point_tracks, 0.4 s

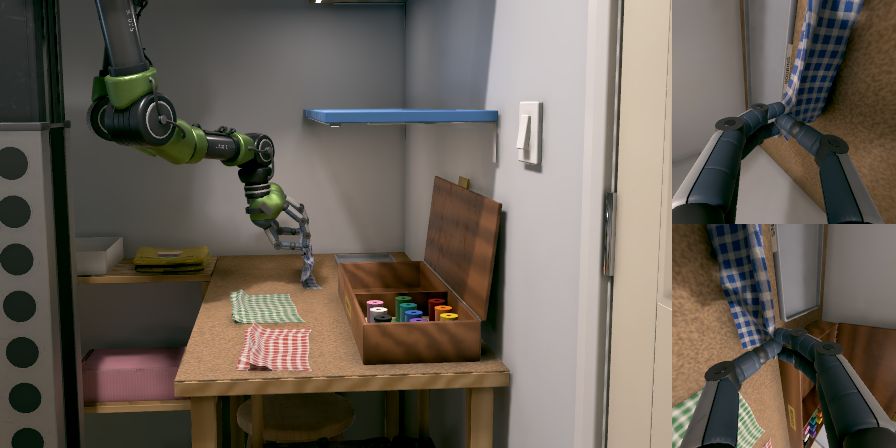R -72 41 1908, 72 67 15, 69 -73 -5, 0, tips 0 -11 143, 12 -2 145, -12 -1 144. L -88 16 2093, 72 68 16, -69 72 4, 0, tips 0 1 144, 12 -8 147, -12 -10 144. Base. Camera 410, -1 -99 -14
0: (264.3, 205.3, 1.890)
1: (300.3, 244.5, 1.908)
2: (306.4, 238.1, 1.907)
3: (0.000, -0.011, 0.143)
4: (0.012, -0.002, 0.145)
5: (-0.012, -0.001, 0.144)
10: (264.1, 196.6, 2.075)
11: (296.8, 232.5, 2.094)
12: (302.3, 226.6, 2.093)
13: (0.000, 0.001, 0.144)
14: (0.012, -0.008, 0.147)
15: (-0.012, -0.010, 0.144)
base: (0.000, 0.000, 0.000)

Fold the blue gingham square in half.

0: (250.3, 209.0, 1.888)
1: (283.1, 250.9, 1.907)
2: (289.7, 245.0, 1.906)
3: (0.000, 0.009, 0.132)
4: (0.012, -0.019, 0.135)
5: (-0.012, -0.016, 0.136)
10: (251.3, 199.9, 2.073)
11: (281.2, 238.2, 2.092)
12: (287.2, 232.8, 2.091)
13: (0.000, -0.023, 0.130)
14: (0.012, 0.016, 0.135)
15: (-0.012, 0.004, 0.138)
